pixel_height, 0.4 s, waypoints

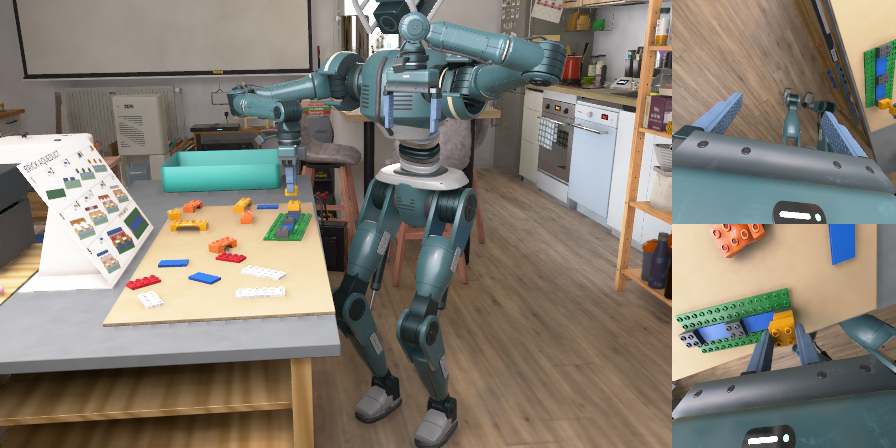R -129 390 1662, 2 100 0, 9 0 100, 31. L 166 185 1381, -1 100 0, -76 -1 65, 110. Base. Camera 487, 0 29 96, 100 2 0

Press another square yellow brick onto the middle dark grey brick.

R289201076499500500470 L410124302 B500500500
